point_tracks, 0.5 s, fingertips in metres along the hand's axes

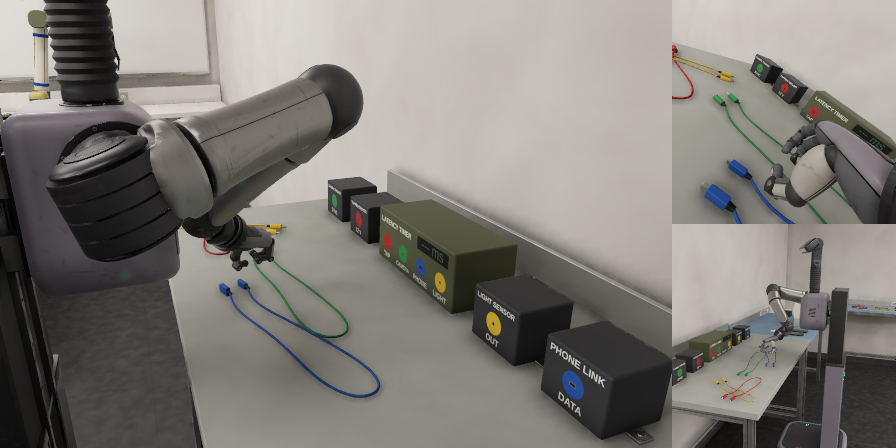R -156 75 1017, -9 75 66, 77 -37 52, 9, tips 14 24 90, 14 55 92, 5 36 63, -9 34 55. Base. Camera 1292, -1 -94 -33
0: (250.7, 214.6, 0.938)
1: (245.0, 266.2, 1.010)
2: (258.3, 259.8, 1.025)
3 thumb: (0.014, 0.024, 0.090)
4 index: (0.014, 0.055, 0.092)
5 middle: (0.005, 0.036, 0.063)
6 ring: (-0.009, 0.034, 0.055)
base: (0.000, 0.000, 0.000)

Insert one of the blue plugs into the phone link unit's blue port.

0: (249.4, 219.3, 0.943)
1: (243.6, 270.1, 1.015)
2: (256.9, 263.7, 1.031)
6 ring: (-0.009, 0.033, 0.055)
